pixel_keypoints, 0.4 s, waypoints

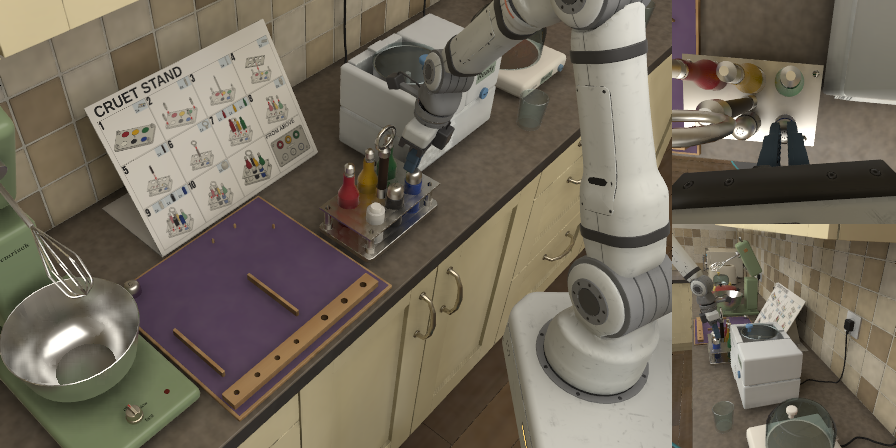R 143 -114 1373, -19 61 77, 53 -59 60, 7. Base. Camera 1011, 1 -71 -70

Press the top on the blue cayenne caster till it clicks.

R592348508570423506578409508 B500500500
